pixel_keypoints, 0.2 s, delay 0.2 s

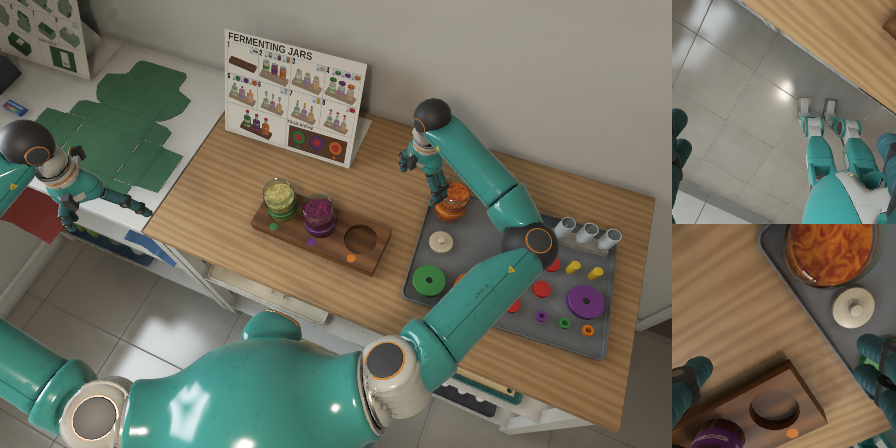R 202 -98 1064, 7 46 89, 59 70 -41, 100, tips 0 -59 145, 12 58 147, -12 58 147. L -453 -15 883, 7 45 89, 99 -13 -1, 126, tips 0 75 145, 12 -74 147, -12 -74 147. Base. Camera 1088, -7 -45 -89

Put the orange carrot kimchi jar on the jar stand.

R626387504599408505635459502t500500500i500500500m500500500 L237439500 B500500500
